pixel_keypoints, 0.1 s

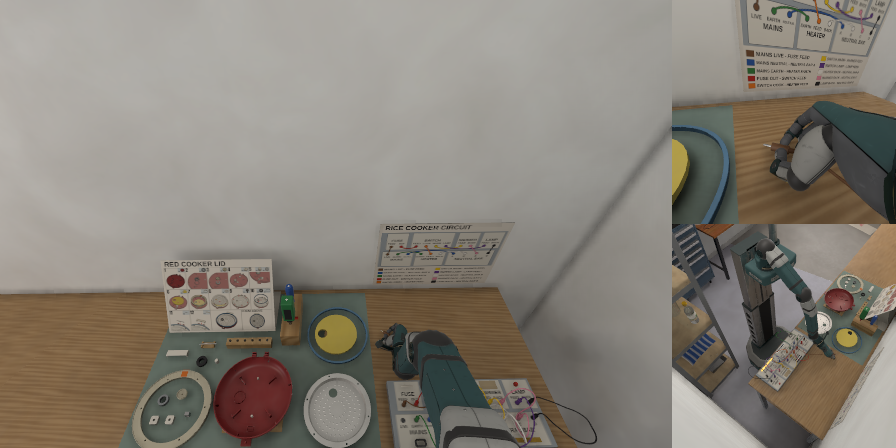R 197 428 1211, -40 28 87, 64 -59 49, 1, tips 18 34 107, 19 55 109, 7 45 62. Base. Camera 1150, 0 -75 -66

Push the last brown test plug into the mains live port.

R562662486546665489547662485t502521486i504480485m500500500 B500500500
